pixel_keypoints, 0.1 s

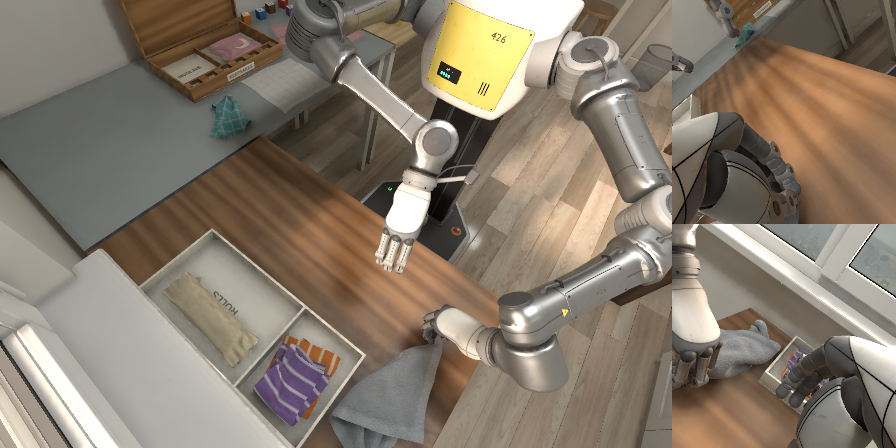R 139 61 697, -1 66 75, -49 65 -58, 59, tips 12 13 134, 25 88 135, 6 89 135, -12 89 131. L 233 244 730, -6 56 83, 67 64 -38, 0, tips 19 -51 130, 25 -60 134, 7 -64 134, -11 -60 131. Base. Camera 774, 6 -56 -83

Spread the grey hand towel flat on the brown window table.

R574485501571524501557564501t500500500i500500500m500500500r500500500 L624639500607671501600660501t500489495i498509497m500504498r500500500 B456500501
